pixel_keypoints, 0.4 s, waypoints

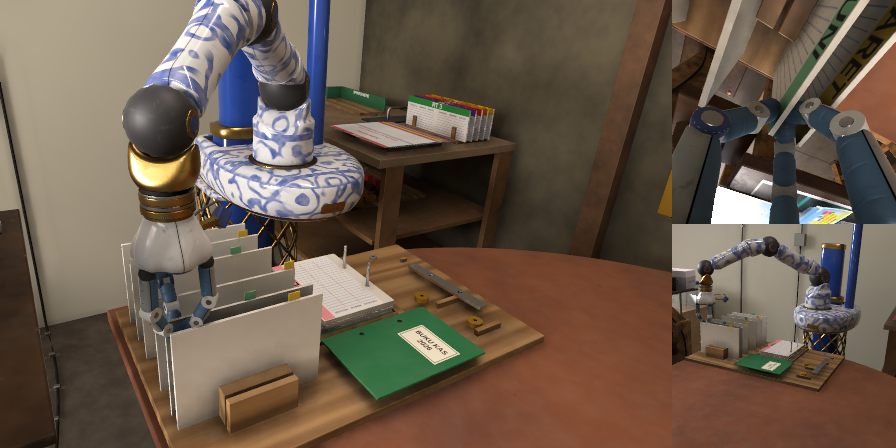R -195 125 618, -5 92 38, 54 35 -77, 0, tips 0 -11 146, 6 4 145, -5 4 145. Base. Camera 524, 6 -92 -39

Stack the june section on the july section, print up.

R339472483343603487349617481t500514492i484490488m517489487 B500500500
